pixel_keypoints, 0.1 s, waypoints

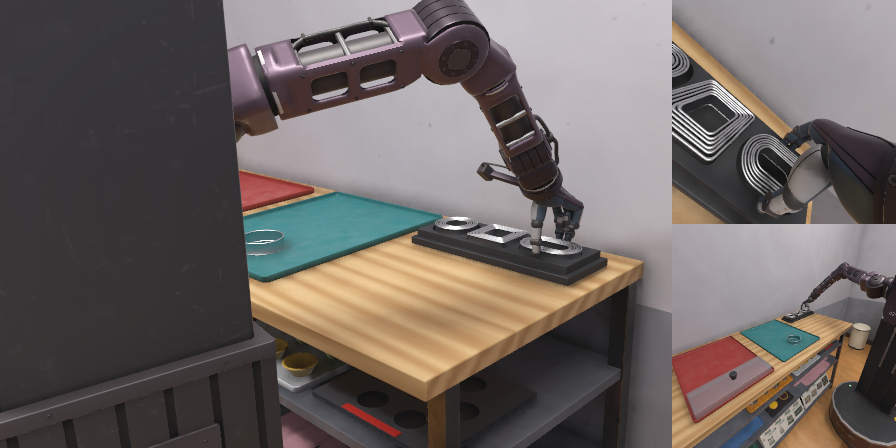R 356 32 1159, 6 95 30, 75 -24 61, 65, tips 13 1 104, 20 78 106, 5 78 105, -9 36 47, -18 35 43. Base. Camera 428, -5 -96 -29

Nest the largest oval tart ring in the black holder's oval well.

R714422500696538499727518501t499498500i500502500m500502500r500500500l500500500 B499500500
